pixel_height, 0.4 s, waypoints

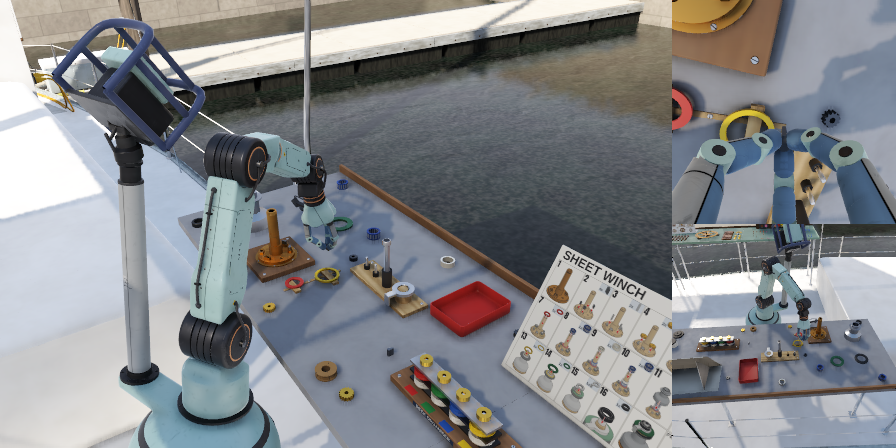R -70 855 1425, 15 98 12, 95 -18 25, 5, tips 0 -10 147, 9 5 147, -9 5 146. Base. Camera 941, -2 49 87, 100 5 0

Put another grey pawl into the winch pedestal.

R292248090487425487495t500506497i491494495m508496496 B500500500
